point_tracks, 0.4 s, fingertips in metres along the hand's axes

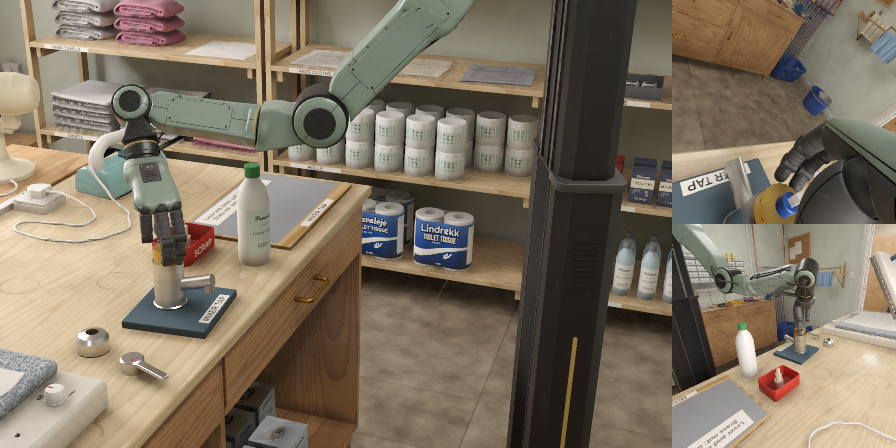R -306 42 1718, 0 92 40, 36 37 -85, 60, tips 19 16 149, 31 96 150, 8 96 150, -14 49 80. Camera 850, 1 -92 -40
0: (161.3, 184.4, 1.670)
1: (161.5, 237.8, 1.753)
2: (170.9, 255.2, 1.684)
3 thumb: (0.019, 0.016, 0.149)
4 index: (0.031, 0.096, 0.150)
5 middle: (0.008, 0.096, 0.150)
6 ring: (-0.014, 0.049, 0.080)

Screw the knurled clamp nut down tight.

0: (171.0, 186.7, 1.661)
1: (170.9, 241.4, 1.739)
2: (179.3, 256.7, 1.679)
6 ring: (-0.014, 0.049, 0.079)
